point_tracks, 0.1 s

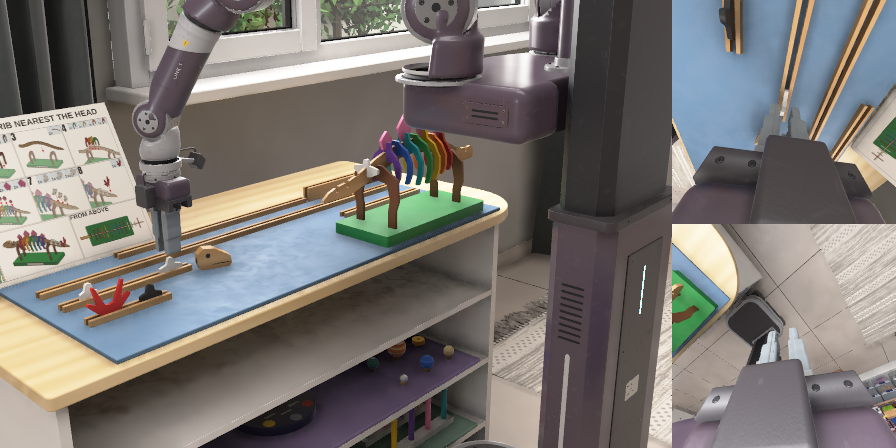R 532 -303 1751, 2 95 31, 95 -11 29, 16. L -292 36 1434, 2 95 32, -72 -20 66, 16. Base. Camera 1280, -2 -95 -31
0: (589.5, 22.5, 1.714)
1: (577.7, 81.0, 1.746)
2: (592.5, 79.9, 1.757)
10: (161.0, 177.0, 1.396)
11: (161.2, 241.4, 1.446)
12: (173.2, 245.9, 1.422)
base: (0.000, 0.000, 0.000)

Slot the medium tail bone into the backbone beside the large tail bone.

10: (162.5, 183.8, 1.401)
11: (161.8, 247.8, 1.450)
12: (173.8, 252.5, 1.426)
